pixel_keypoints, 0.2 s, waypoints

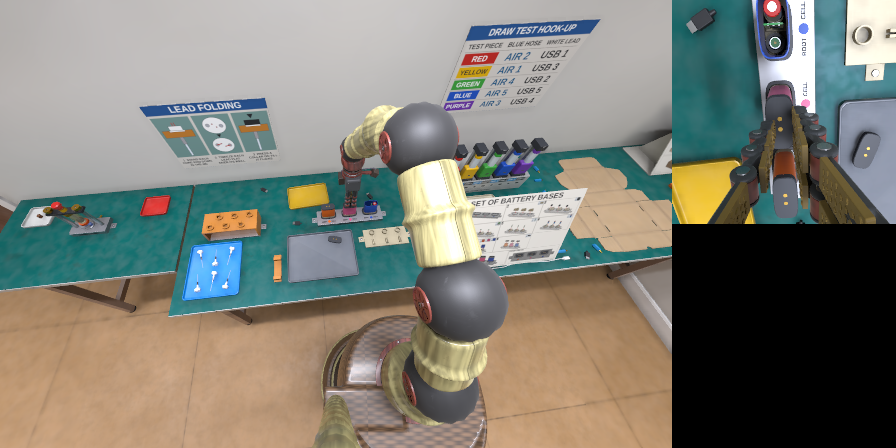R 55 -90 1007, 0 51 86, 10 86 -51, 16. Base. Camera 929, 0 -51 -86

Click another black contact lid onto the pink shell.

R509444457507465468509483456 B501501500
